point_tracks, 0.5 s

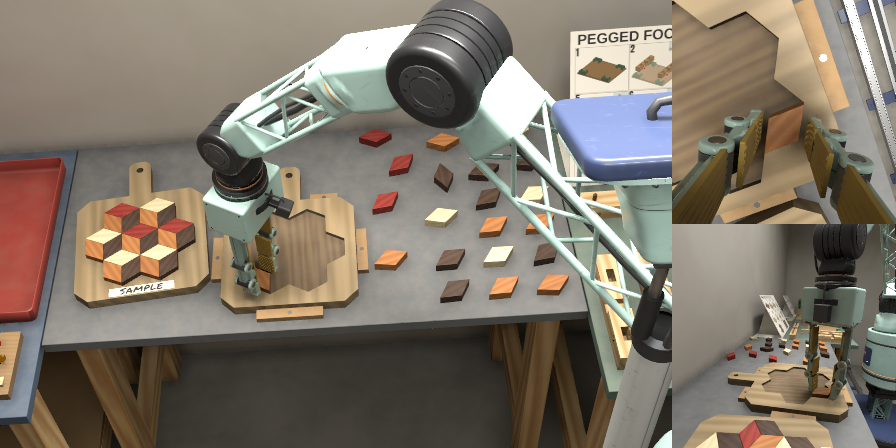R -139 87 1831, 6 65 76, -47 69 -55, 46. Base. Camera 2285, -6 -65 -76
0: (249.5, 228.4, 1.739)
1: (267.4, 258.2, 1.849)
2: (248.4, 284.5, 1.812)
base: (0.000, 0.000, 0.000)

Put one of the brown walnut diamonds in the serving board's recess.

0: (270.5, 204.9, 1.735)
1: (287.8, 236.9, 1.843)
2: (268.0, 262.3, 1.807)
